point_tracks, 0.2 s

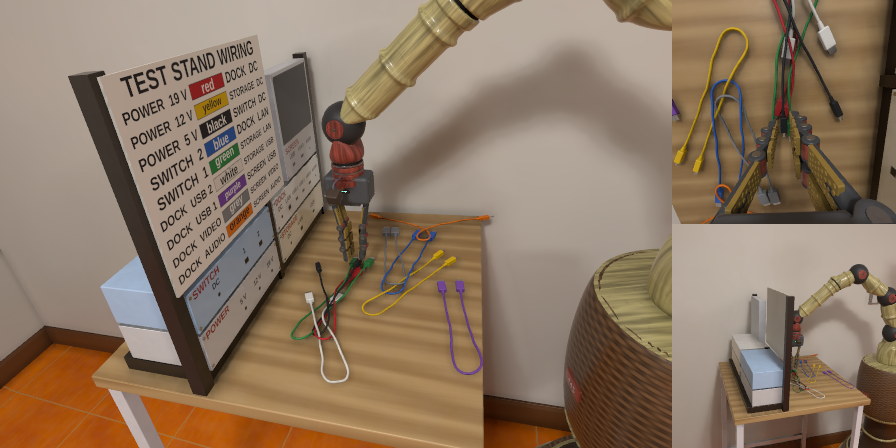R 42 55 917, 10 87 48, -94 -8 34, 17. Base. Camera 549, -10 -87 -48
0: (349.7, 198.7, 0.860)
1: (362.4, 249.2, 0.911)
2: (346.2, 247.6, 0.923)
base: (0.000, 0.000, 0.000)

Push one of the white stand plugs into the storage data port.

0: (350.4, 200.9, 0.864)
1: (363.1, 251.1, 0.915)
2: (346.9, 249.4, 0.927)
